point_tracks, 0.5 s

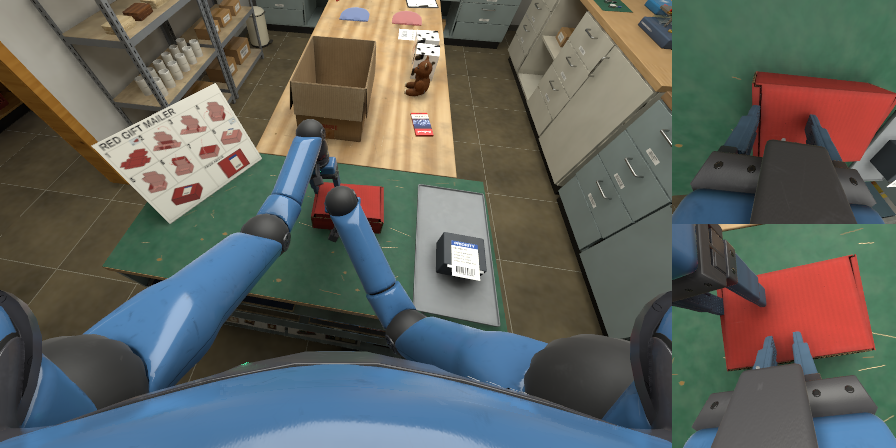R 24 -53 821, 5 -1 100, 100 8 -5, 26. L -30 -119 877, 17 54 82, 97 3 -22, 66. Base. Head 0 58. Camera 770, 0 -53 -85
0: (341.6, 204.0, 0.701)
1: (335.4, 205.8, 0.822)
2: (350.0, 207.0, 0.819)
10: (318.3, 161.6, 0.778)
11: (338.7, 187.9, 0.867)
12: (314.0, 187.8, 0.886)
base: (0.000, 0.000, 0.000)
head: (0.000, 1.013)

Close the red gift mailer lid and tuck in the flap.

0: (341.7, 207.7, 0.722)
1: (335.4, 210.7, 0.842)
2: (349.6, 211.9, 0.840)
10: (318.2, 164.4, 0.787)
11: (338.7, 190.4, 0.874)
12: (314.3, 190.5, 0.894)
base: (0.000, 0.000, 0.001)
